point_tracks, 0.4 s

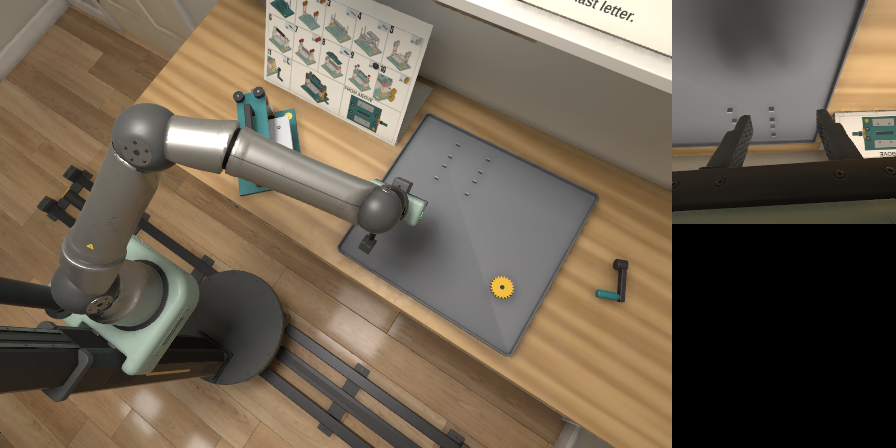R 145 -56 876, 35 -15 93, -87 -43 26, 64. Base. Camera 958, -14 -29 -95
0: (391.1, 202.3, 0.765)
1: (422.1, 204.8, 0.865)
2: (385.8, 188.4, 0.887)
base: (0.000, 0.000, 0.000)

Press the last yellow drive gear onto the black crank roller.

0: (427.4, 253.5, 0.763)
1: (464.4, 243.1, 0.847)
2: (429.3, 220.6, 0.871)
